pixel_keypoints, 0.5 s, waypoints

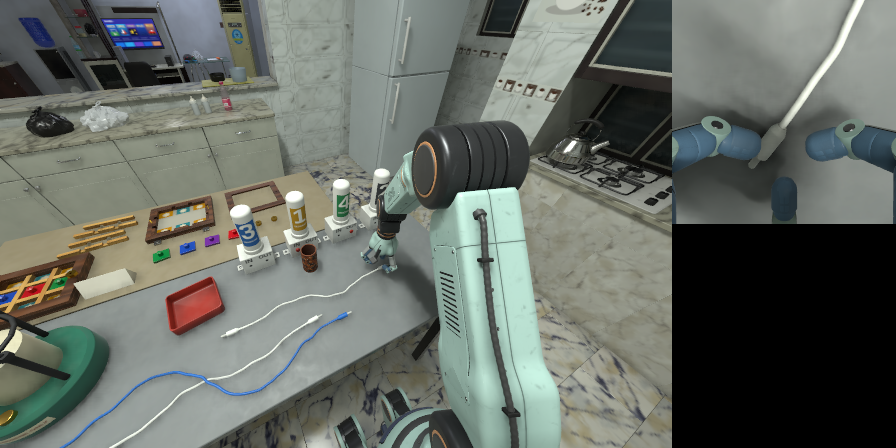R 156 140 800, 0 74 68, -51 -58 63, 33, tips 0 -25 132, 21 12 132, -21 12 132. Base. Camera 678, 0 -73 -68

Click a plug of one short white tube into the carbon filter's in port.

R544530523545573517535554524t500500501i501500501m500500501 B500500500
